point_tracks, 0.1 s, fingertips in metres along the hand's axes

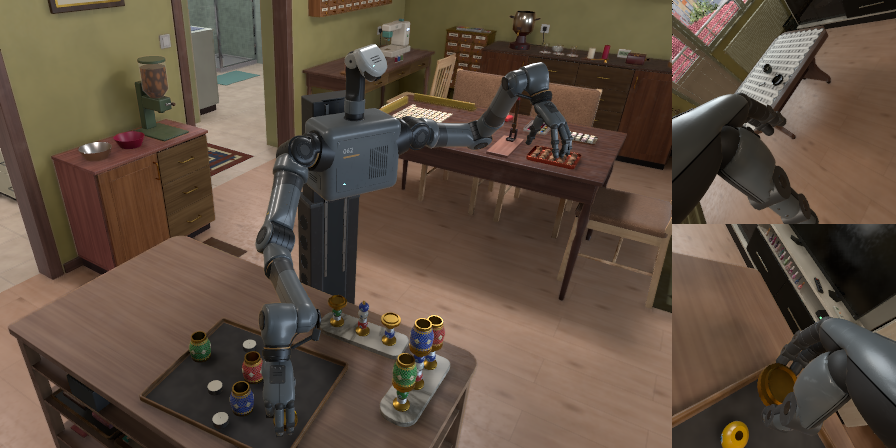R -113 433 1171, -2 88 48, 6 48 -87, 47, tips 16 14 123, 26 78 125, 6 77 124, -14 43 56. L 643 -238 1623, -2 87 49, -49 -43 76, 96, tips 17 13 122, 29 -106 123, 6 -107 125, -18 -107 121. Camera 1020, 2 -87 -49
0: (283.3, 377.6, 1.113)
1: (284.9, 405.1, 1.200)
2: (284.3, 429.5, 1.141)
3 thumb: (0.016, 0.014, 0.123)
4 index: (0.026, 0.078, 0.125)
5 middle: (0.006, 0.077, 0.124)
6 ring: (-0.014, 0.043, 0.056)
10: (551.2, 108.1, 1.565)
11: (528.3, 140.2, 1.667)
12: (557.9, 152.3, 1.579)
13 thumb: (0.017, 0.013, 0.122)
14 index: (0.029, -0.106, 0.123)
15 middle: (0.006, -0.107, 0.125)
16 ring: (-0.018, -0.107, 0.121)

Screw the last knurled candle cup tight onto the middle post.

0: (290.7, 368.4, 1.123)
1: (290.2, 398.8, 1.204)
2: (293.7, 416.9, 1.159)
3 thumb: (0.019, 0.035, 0.120)
4 index: (0.025, 0.066, 0.123)
5 middle: (0.006, 0.067, 0.122)
6 ring: (-0.013, 0.043, 0.056)
